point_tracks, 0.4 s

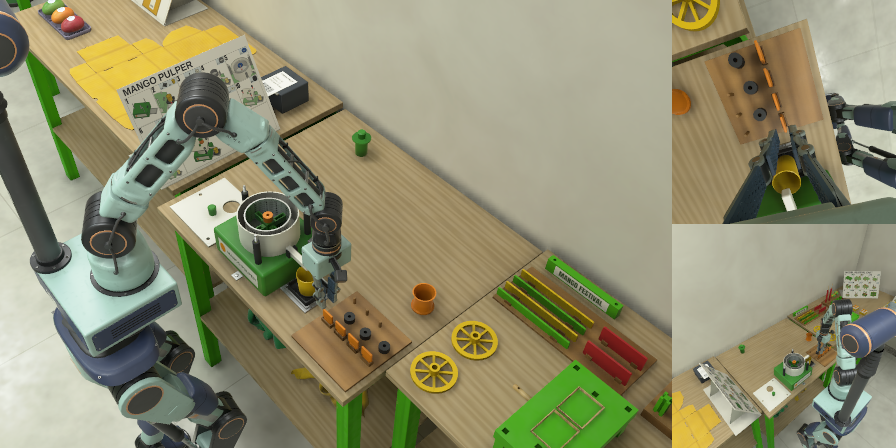R -22 171 1740, -1 69 72, -79 44 -42, 19. Base. Camera 2264, 0 -69 -72
0: (325.7, 262.7, 1.653)
1: (332.5, 292.0, 1.749)
2: (319.0, 300.1, 1.732)
base: (0.000, 0.000, 0.000)

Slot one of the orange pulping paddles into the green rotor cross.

0: (326.7, 271.3, 1.670)
1: (333.6, 300.1, 1.765)
2: (320.6, 308.5, 1.748)
